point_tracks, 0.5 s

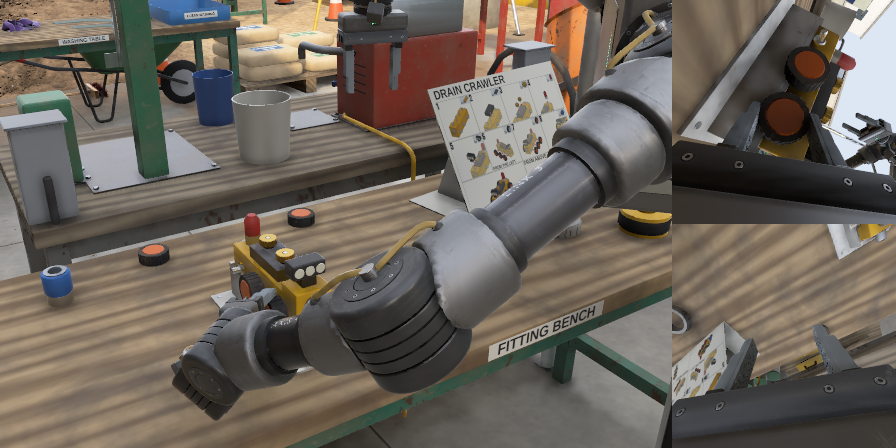R 63 -245 1215, 1 90 43, -97 11 -20, 68. L -95 134 1017, 24 -24 94, -15 -97 -21, 55. Base. Camera 1448, -1 -91 -42
0: (371.6, 11.8, 1.164)
1: (394.8, 81.1, 1.224)
2: (346.6, 84.5, 1.206)
10: (240.0, 347.7, 0.904)
11: (266.0, 290.2, 1.009)
12: (274.4, 338.3, 1.025)
base: (0.000, 0.000, 0.000)

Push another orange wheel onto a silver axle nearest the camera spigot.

0: (373.0, 11.3, 1.164)
1: (396.0, 80.8, 1.224)
2: (347.7, 84.0, 1.206)
10: (239.2, 346.4, 0.903)
11: (266.4, 292.4, 1.009)
12: (273.5, 334.3, 1.023)
